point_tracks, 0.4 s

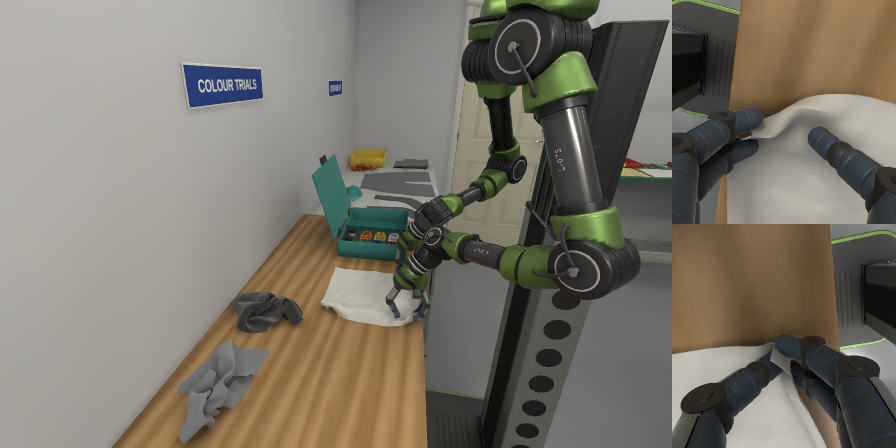R 247 164 1190, 0 92 38, 95 12 -28, 0, tips 0 -5 146, 12 2 147, -12 5 148. L 200 251 981, 0 92 39, -100 -3 6, 34, tips 0 26 146, 12 -23 147, -12 -26 146. Base. Camera 1494, 0 -92 -38
0: (410.3, 239.1, 1.144)
1: (404.4, 270.4, 1.193)
2: (410.3, 271.3, 1.187)
3: (0.000, -0.005, 0.146)
4: (0.012, 0.002, 0.147)
5: (-0.012, 0.005, 0.148)
10: (409.4, 275.5, 0.934)
11: (396.2, 311.9, 0.982)
12: (415.6, 312.7, 0.979)
13: (0.000, 0.026, 0.146)
14: (0.012, -0.023, 0.147)
15: (-0.012, -0.026, 0.146)
base: (0.000, 0.000, 0.000)

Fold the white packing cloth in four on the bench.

0: (410.4, 239.1, 1.144)
1: (404.5, 270.5, 1.193)
2: (410.4, 271.4, 1.187)
3: (0.000, 0.019, 0.132)
4: (0.012, -0.015, 0.138)
5: (-0.012, -0.015, 0.137)
10: (409.3, 275.5, 0.934)
11: (399.5, 312.0, 0.982)
12: (412.1, 312.6, 0.979)
13: (0.000, 0.015, 0.142)
14: (0.012, -0.015, 0.145)
15: (-0.012, -0.016, 0.144)
